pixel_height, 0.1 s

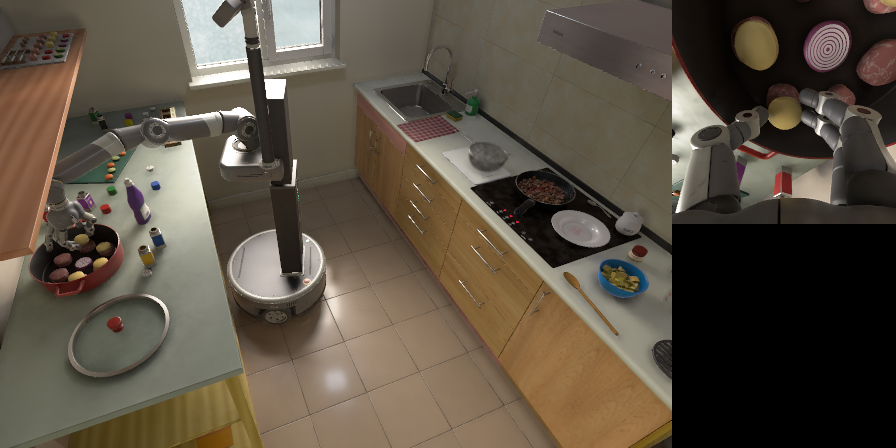R -968 1049 1043, -9 99 10, -61 2 -79, 44, tips 0 -33 176, 30 28 177, 0 34 178, -30 101 173. Base. Camera 1122, 0 68 73, 100 0 0

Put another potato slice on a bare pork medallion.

R081239057499500499485t500504499i500500500m500494499r500500500 B500500500
